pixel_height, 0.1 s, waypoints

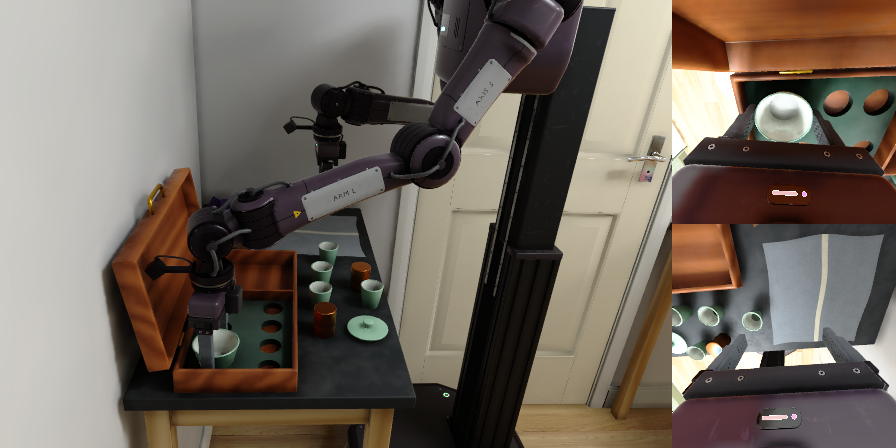R -1 433 1159, 0 100 0, -8 0 100, 110. L -170 554 698, 0 100 0, 5 0 100, 77. Base. Camera 600, 3 41 91, 100 -6 0

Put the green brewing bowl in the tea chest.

R323187167500500500500 L214345046500501500509 B501500500
